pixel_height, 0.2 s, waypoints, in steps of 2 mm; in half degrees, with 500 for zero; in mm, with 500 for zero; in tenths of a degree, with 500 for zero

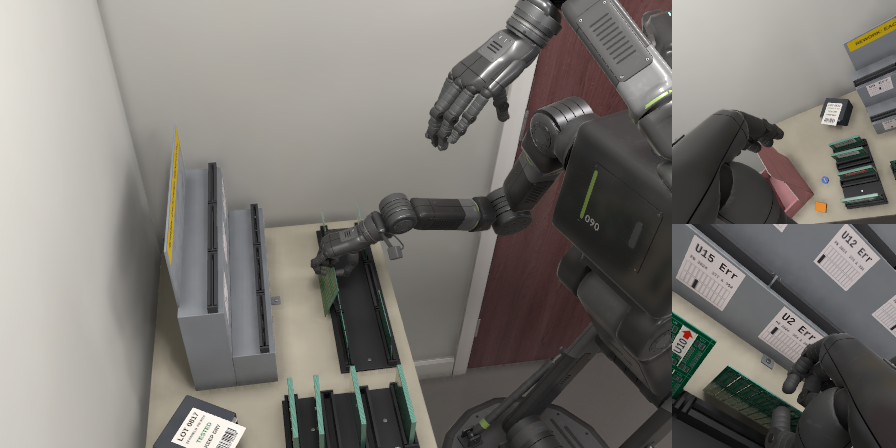R -15 1091 1035, -28 96 -4, -95 -28 -13, 5, tips 18 32 106, 18 62 108, 6 43 74, -10 41 66, -22 39 60. L 189 508 777, 0 100 0, 91 0 42, 96, tips 15 12 123, 21 -106 124, 4 -106 125, -13 -107 122, -28 -104 102. Base. Camera 1960, 0 67 74, 100 0 0

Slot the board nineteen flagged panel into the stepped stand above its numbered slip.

R327275434501500494499t500500500i500500500m500500499r500500500l500500500 L468123726500500500500 B500500500
